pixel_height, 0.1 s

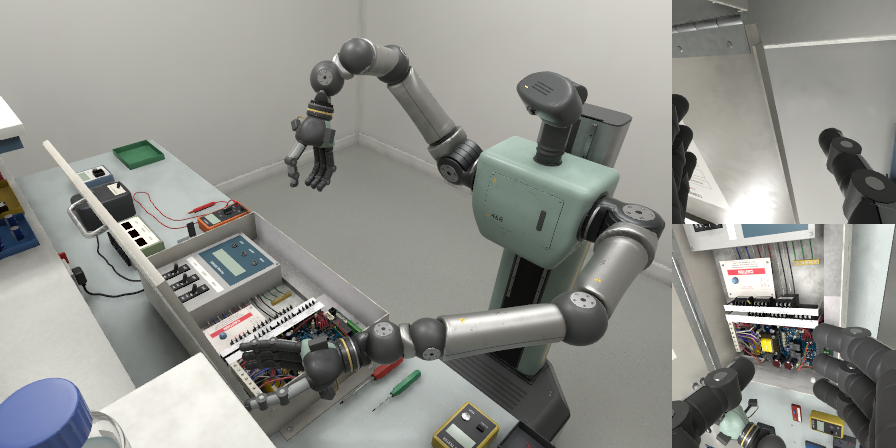R -75 523 929, -23 91 -33, 72 39 58, 41, tips 0 -31 145, 23 29 147, 0 29 147, -23 29 147. L -138 662 475, -95 9 -31, 30 -14 -95, 93, tips 0 36 154, 23 -74 147, 0 -74 147, -23 -74 147. Camera 874, 0 57 82, 100 1 0

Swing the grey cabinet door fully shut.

R304180350500500500501t500499500i500500500m500500500r500499500 L250385208500500500494t500490497i500500500m500500500r500500500
